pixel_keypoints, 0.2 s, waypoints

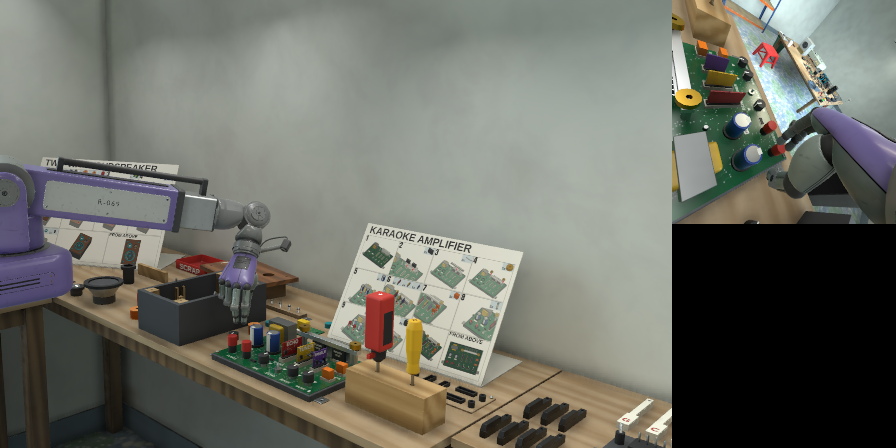R -211 205 1698, -9 97 21, -11 20 -97, 35, tips 16 22 122, 24 72 123, 6 72 122, -8 31 78, -18 32 69. Base. Camera 646, 3 -98 -21

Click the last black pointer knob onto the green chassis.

R405551528400619527397630528t500500500i500501500m500501500r500500500l500501502 B500500500
